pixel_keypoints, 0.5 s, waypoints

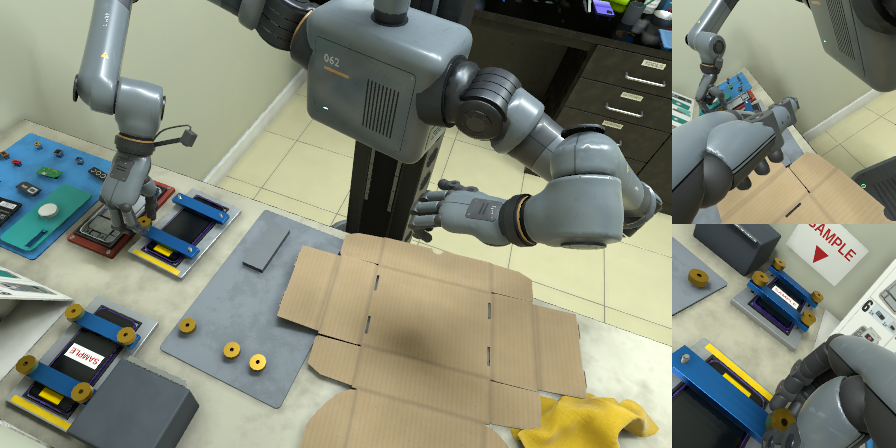R -365 -6 806, -5 63 78, -38 71 -59, 17, tips 17 29 123, 25 62 125, 6 63 124, -13 42 57. L 184 15 666, -3 44 90, 87 45 -19, 0, tips 67 -95 79, 27 -81 105, 6 -85 111, -16 -79 106. Camera 1516, 5 -64 -77

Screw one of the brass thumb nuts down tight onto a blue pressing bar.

R288431507313491500306503511t504525491i499486496m500488495r500499501 L640456500t499500500i500500500m500500500r500500499
